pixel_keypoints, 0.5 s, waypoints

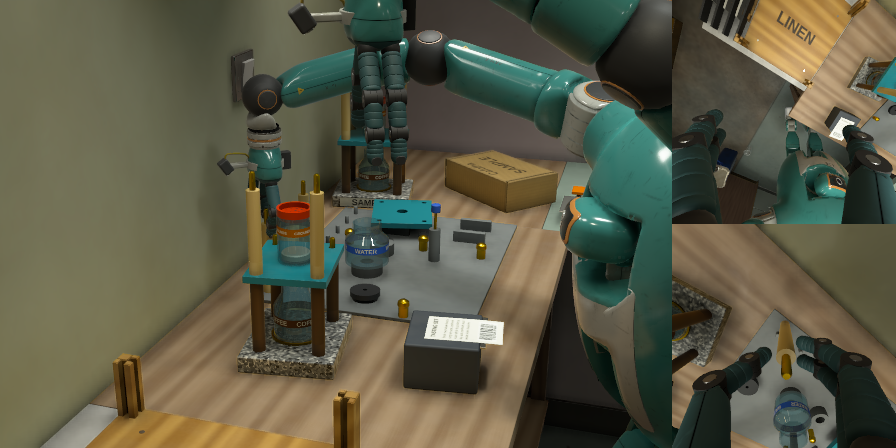R -123 2 1645, 0 94 34, -38 -32 87, 27, tips 0 -22 145, 12 21 147, -12 22 147. L 37 -96 943, 1 94 34, -16 -34 93, 126, tips 0 75 145, 12 -74 147, -12 -74 147. Base. Camera 703, -1 -94 -34

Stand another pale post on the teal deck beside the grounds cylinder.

R429404500434505503428496497t500506500i500492500m500493500 L535182500 B500500500
